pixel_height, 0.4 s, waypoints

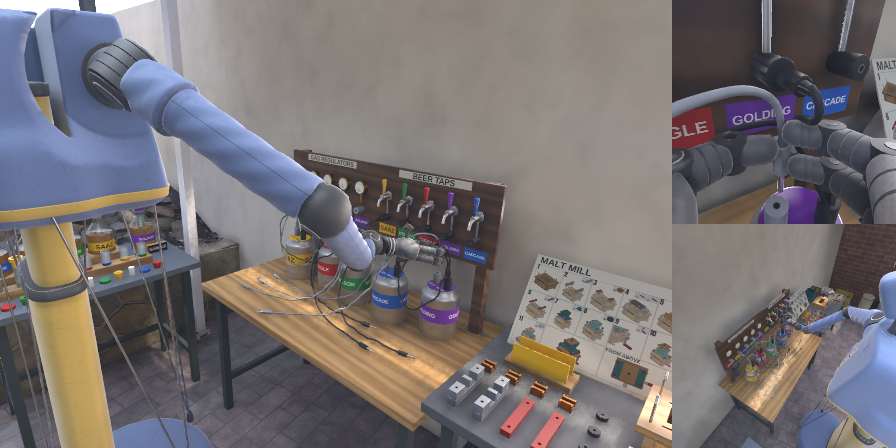R 374 539 1369, 95 19 27, 27 1 -96, 5, tips 0 -16 159, 15 8 160, -15 14 161. Base. Camera 845, 1 31 95, 100 -2 0

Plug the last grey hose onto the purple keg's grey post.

R438257282499500504495t500523484i500480487m500479487 B500500500
